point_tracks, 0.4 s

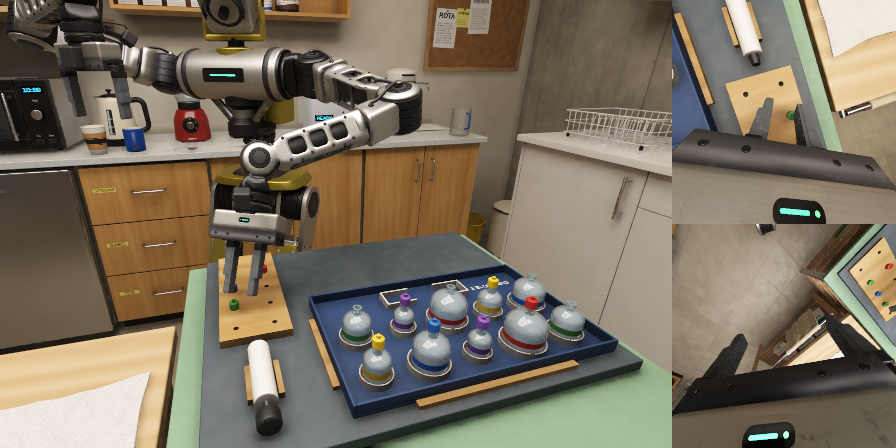R -459 -221 728, 0 92 38, 94 13 -31, 110. L -153 102 600, -11 99 -12, -98 -9 20, 30. Base. Camera 1207, 0 -92 -38
0: (85.2, 42.5, 0.682)
1: (76.6, 109.2, 0.748)
2: (126.4, 111.7, 0.708)
10: (250.6, 213.1, 0.615)
11: (225.8, 284.2, 0.605)
12: (254.5, 288.0, 0.595)
base: (0.000, 0.000, 0.000)

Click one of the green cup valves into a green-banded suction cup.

0: (85.4, 42.5, 0.682)
1: (76.8, 109.2, 0.748)
2: (126.6, 111.7, 0.708)
10: (242.3, 215.5, 0.623)
11: (217.4, 285.5, 0.614)
12: (245.3, 289.5, 0.603)
